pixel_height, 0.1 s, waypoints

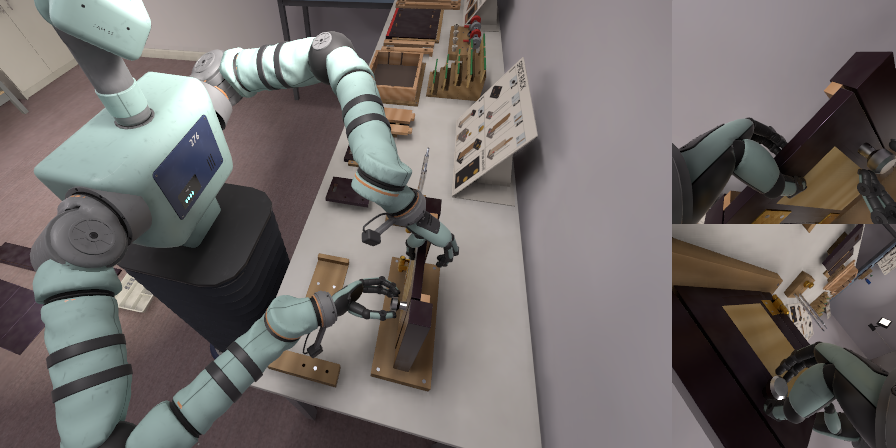R 72 576 248, 97 2 -26, 25 20 95, 33, tips 12 16 104, 20 62 105, 5 63 105. L 138 517 310, 0 100 0, -97 0 26, 36, tips 13 -15 105, 18 -63 105, 4 -64 105. Base. Camera 795, -5 79 61, 100 6 0

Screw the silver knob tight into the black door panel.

R391303219448498513501t501500500i500500500m500499500 L428257278499500501485t502485497i500500500m500499500 B500500500
